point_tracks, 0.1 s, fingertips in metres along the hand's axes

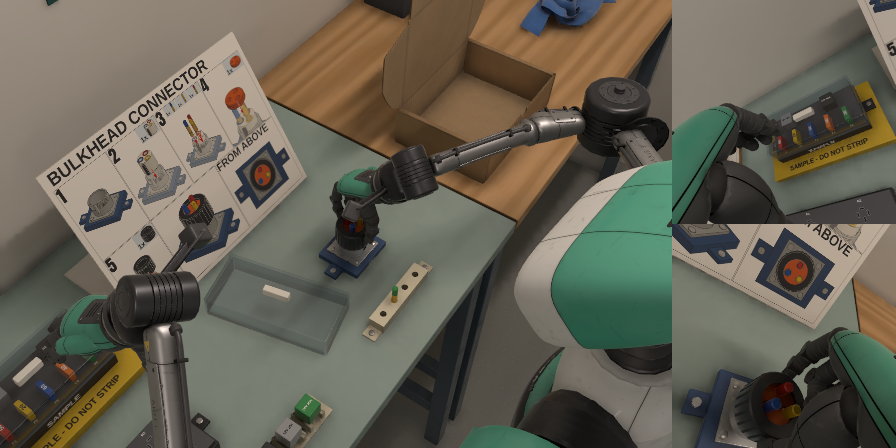R 31 1 1319, -1 65 76, -65 -58 49, 35, tips 13 13 124, 16 80 125, 7 45 63, -10 43 56, -22 42 51. L -263 157 947, -1 65 76, 92 30 -25, 96, tips 15 12 123, 21 -106 124, 4 -106 125, -13 -107 122, -28 -104 102. Camera 1079, 0 -64 -77
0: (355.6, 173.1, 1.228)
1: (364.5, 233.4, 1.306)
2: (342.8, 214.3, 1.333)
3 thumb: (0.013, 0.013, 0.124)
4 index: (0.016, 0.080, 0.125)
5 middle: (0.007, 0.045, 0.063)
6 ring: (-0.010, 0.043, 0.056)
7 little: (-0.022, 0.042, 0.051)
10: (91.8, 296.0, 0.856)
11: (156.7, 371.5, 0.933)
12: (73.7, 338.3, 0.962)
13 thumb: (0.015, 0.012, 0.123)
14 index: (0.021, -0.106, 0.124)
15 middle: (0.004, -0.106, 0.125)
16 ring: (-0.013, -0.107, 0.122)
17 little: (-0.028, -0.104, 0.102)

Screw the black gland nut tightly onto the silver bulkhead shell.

0: (354.8, 173.8, 1.227)
1: (360.6, 231.5, 1.308)
2: (345.0, 217.5, 1.327)
3 thumb: (0.018, 0.024, 0.123)
4 index: (0.015, 0.071, 0.124)
6 ring: (-0.010, 0.044, 0.055)
7 little: (-0.022, 0.042, 0.050)
10: (91.4, 296.3, 0.856)
11: (156.4, 371.6, 0.933)
12: (73.4, 338.5, 0.962)
